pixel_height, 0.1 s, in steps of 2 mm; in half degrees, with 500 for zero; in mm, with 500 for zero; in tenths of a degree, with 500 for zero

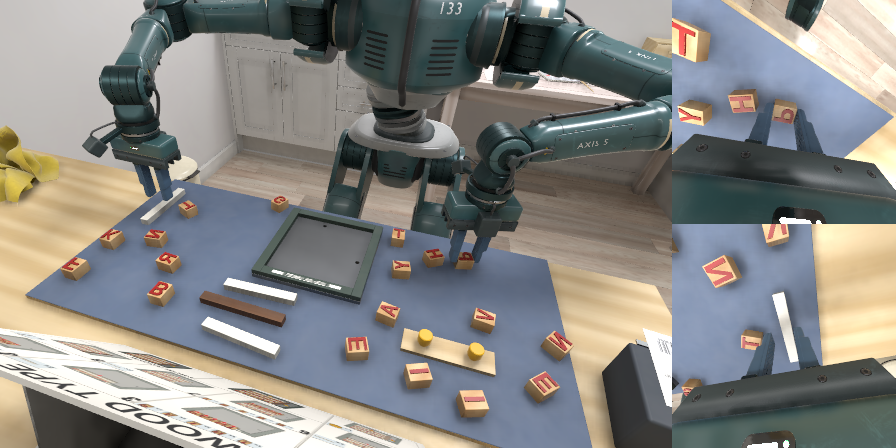R -337 412 612, 0 100 1, -96 -1 29, 29. L 254 432 479, 1 100 0, 100 -1 0, 30. Base. Camera 1248, 3 61 79, 100 -5 0

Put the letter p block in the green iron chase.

R157191418 L464253408499500501493 B500500500
